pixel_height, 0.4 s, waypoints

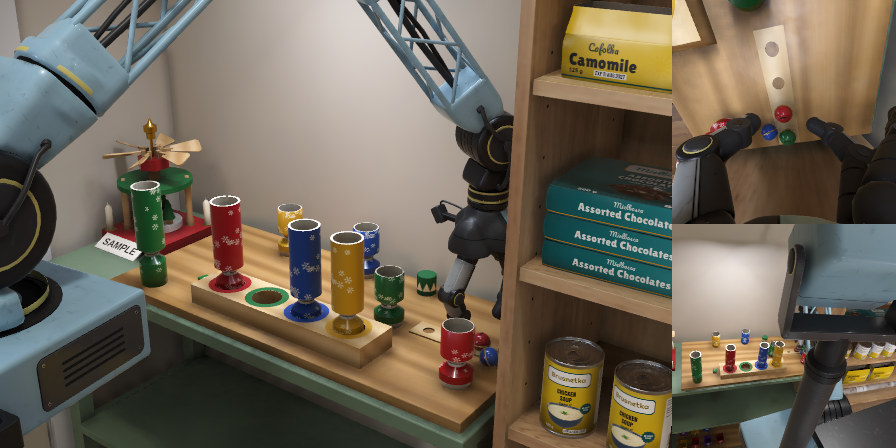R 212 637 1199, -1 100 0, 78 1 63, 59, tips 0 -42 176, 30 124 157, 0 40 178, -30 125 157. Camera 717, 0 38 93, 100 1 0

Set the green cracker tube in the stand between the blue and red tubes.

R480323062500500500489t500507500i500500500m500493500r500500500
